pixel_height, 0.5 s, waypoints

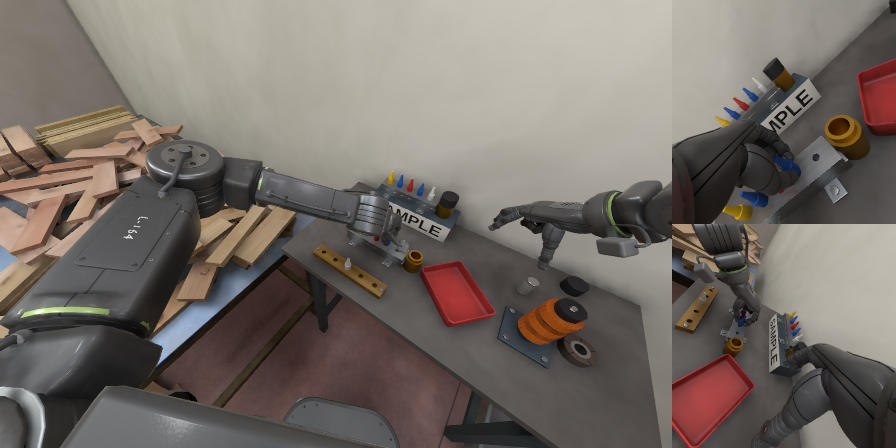R 339 331 259, 0 100 0, -38 0 93, 81, tips 13 -11 103, 20 89 104, 5 90 105, -9 33 56, -18 33 51. L 135 457 372, 5 100 6, -61 8 -79, 9, tips 13 -29 104, 20 -52 105, 5 -50 105, -8 -35 48, -18 -35 43. Base. Camera 513, 0 73 68, 100 0 0

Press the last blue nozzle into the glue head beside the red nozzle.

R517242182t500500500r500500500l500500500 L385242040500500500491t502479491i499511496m500509496r500499499l500500500 B500500500
